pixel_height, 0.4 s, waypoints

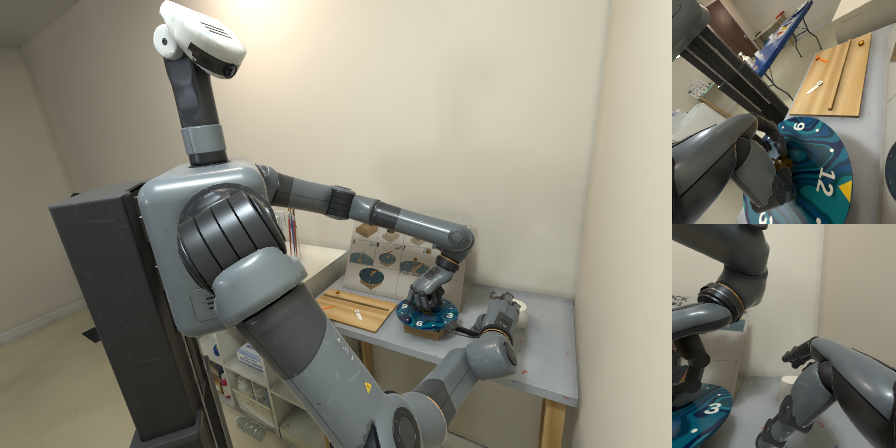R 330 515 721, 7 60 80, 72 -59 38, 96, tips 17 -13 122, 29 104 124, 6 107 125, -18 107 121. L 196 535 798, 1 100 -1, 96 -1 29, 7, tips 18 -29 107, 25 -61 108, 6 -45 64, -14 -43 56. Base. Camera 592, -3 30 95, 99 11 0

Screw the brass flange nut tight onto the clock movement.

R485314077500500500500t500500500i500502500m500500500r500500500 L425310057500540501501t500501500i500499500m500500500r500500500 B500500500
